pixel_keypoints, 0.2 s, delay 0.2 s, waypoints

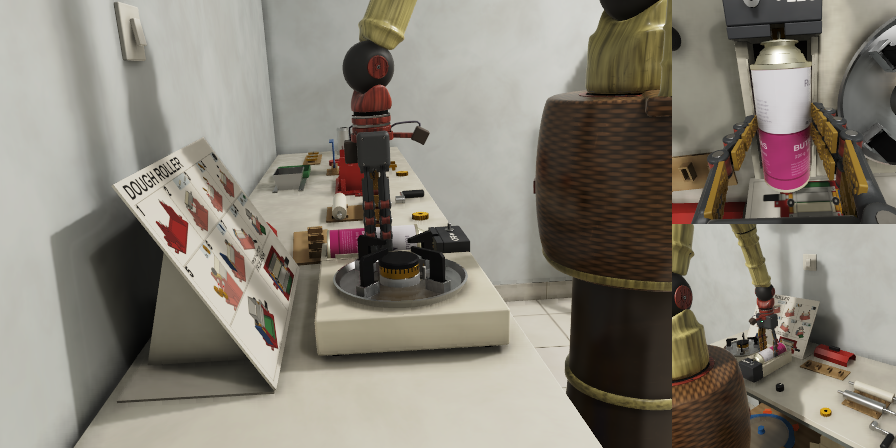R 72 16 978, 7 96 27, -2 28 -96, 67. Base. Camera 371, -7 -96 -27

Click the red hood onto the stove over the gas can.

R536411500539500507542527493 B500500500
